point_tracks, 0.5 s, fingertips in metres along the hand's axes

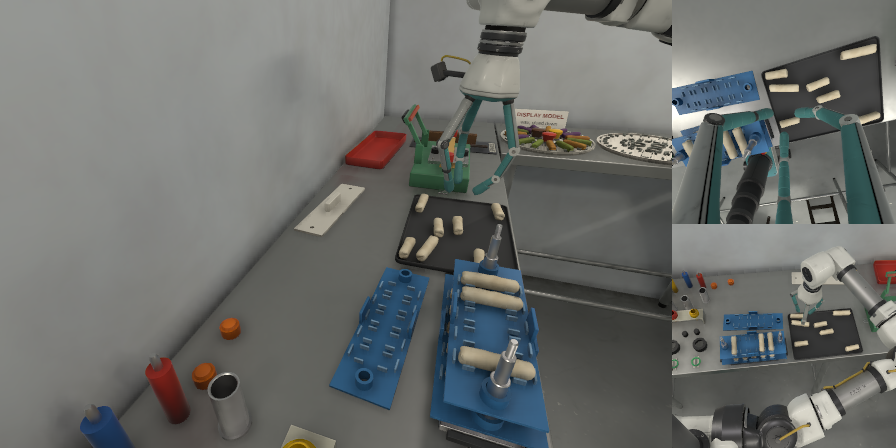R 220 -71 593, -7 86 51, 90 -17 40, 38, tips 0 -26 200, 22 13 200, -22 13 200. Base. Camera 414, -2 -86 -52
0: (480.6, 112.1, 0.532)
1: (448.1, 184.6, 0.582)
2: (473.5, 180.5, 0.605)
3 thumb: (0.000, -0.026, 0.200)
4 index: (0.022, 0.013, 0.200)
5 middle: (-0.022, 0.013, 0.200)
base: (0.000, 0.000, 0.000)

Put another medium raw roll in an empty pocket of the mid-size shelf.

0: (459.6, 117.2, 0.632)
1: (428.2, 175.0, 0.694)
2: (456.0, 177.5, 0.698)
3 thumb: (0.000, -0.025, 0.200)
4 index: (0.023, 0.012, 0.199)
